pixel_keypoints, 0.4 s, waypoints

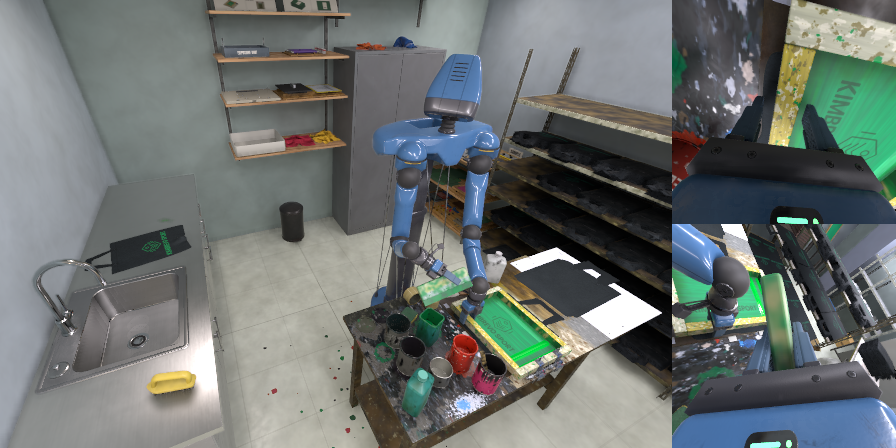R 499 240 1311, 81 58 -8, 5 -20 -98, 26. L 645 463 1532, -1 83 55, 92 -20 33, 55. Base. Camera 1260, 2 -83 -56

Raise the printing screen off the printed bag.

R593559500616584490618584510 L636614500630639494627641506 B500500500
